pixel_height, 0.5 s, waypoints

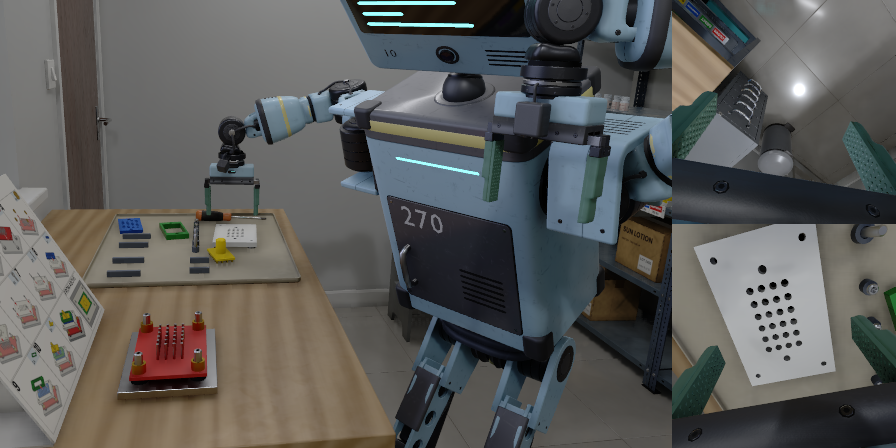R -253 409 1589, 1 100 0, -99 1 -12, 110. L 239 154 704, 0 100 0, 70 0 -72, 110. Base. Camera 491, 1 26 96, 100 -5 0

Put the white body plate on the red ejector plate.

R238226039515500510500 L535200338 B500500500
